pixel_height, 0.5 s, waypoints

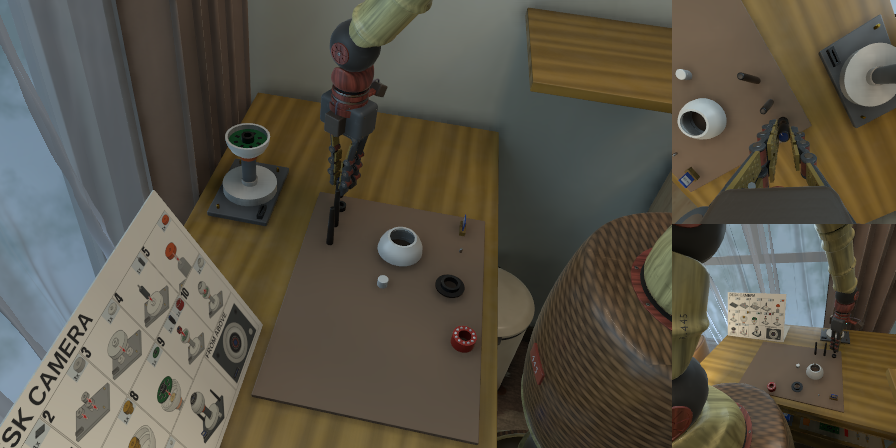R 58 744 900, -1 100 0, -77 -1 63, 18. Camera 829, 4 69 72, 100 -6 0

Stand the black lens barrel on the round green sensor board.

R308130182499502500490
